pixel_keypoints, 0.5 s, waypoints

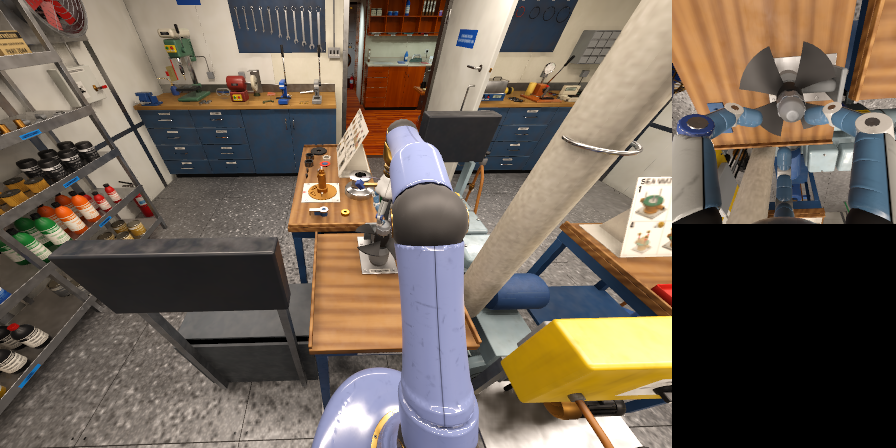R 157 -21 719, 0 75 66, 54 -55 64, 53, tips 0 -34 136, 31 15 137, -30 18 137. Base. Camera 682, 0 -75 -66

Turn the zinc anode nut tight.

R566414332551488341563464361t500498502i502502501m498501502 B500500500
